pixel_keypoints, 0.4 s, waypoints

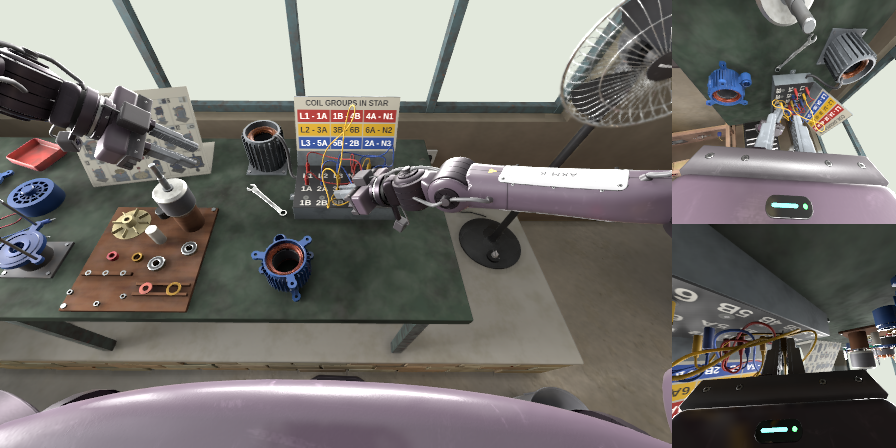R 14 -78 682, -64 -6 77, -61 65 -45, 8. L -266 -126 504, 62 22 76, -6 -95 32, 23. Base. Head 2 55. Camera 590, 0 -58 -82

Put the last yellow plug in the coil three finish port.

R542454509508451504503458510 L271345500 B500500500 E500500
